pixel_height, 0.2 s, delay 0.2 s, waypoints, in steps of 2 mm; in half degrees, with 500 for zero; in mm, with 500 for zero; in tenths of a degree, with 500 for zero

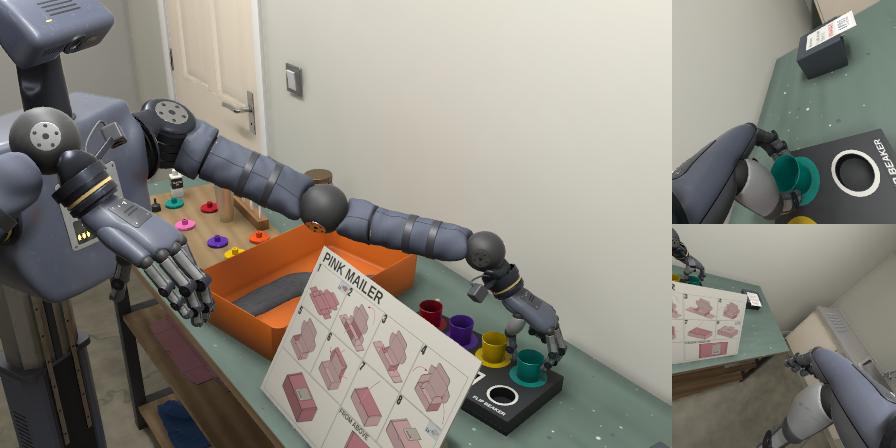R -215 463 741, 0 100 0, 96 0 -28, 96, tips 15 -12 123, 21 106 124, 4 106 125, -13 107 122, -28 104 102. L 344 827 1099, 1 100 0, -90 1 45, 40, tips 15 -18 124, 24 -73 125, 6 -74 125, -10 -43 56, -22 -42 51. Base. Camera 1783, -1 44 90, 100 2 0

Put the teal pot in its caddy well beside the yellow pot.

R160299660500500500500 L530358478500500500508t500505500i500496500m500495500r500501501l501501501 B500500500
